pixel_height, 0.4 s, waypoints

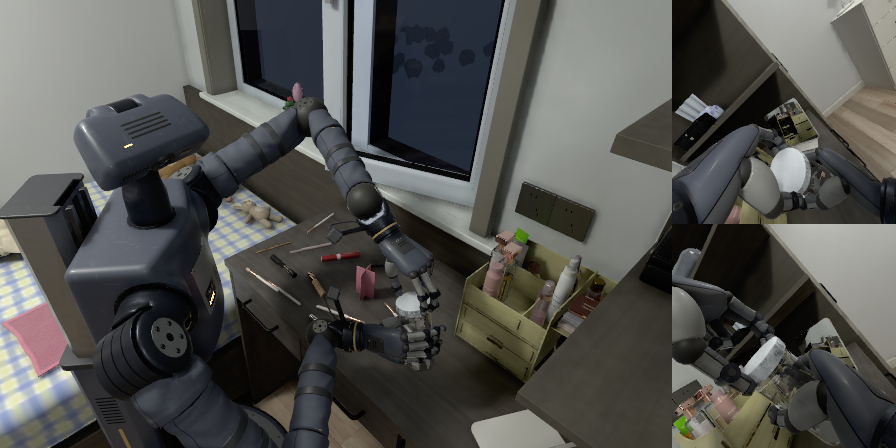R 190 705 643, 90 4 43, 42 -28 -86, 35, tips 16 22 125, 20 82 128, 4 63 125, -12 78 122, -28 82 109. L 152 639 642, 23 95 -19, -59 29 75, 60, tips 15 -9 124, 24 -83 125, 7 -84 125, -10 -43 56, -22 -42 51. Base. Camera 880, 0 57 82, 100 0 0

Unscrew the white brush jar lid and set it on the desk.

R428324177505518496485t498532492i501489500m501487494r500501499l501494501 L414299243482428513485t505445481i496531493m499527492r500500500l500500500
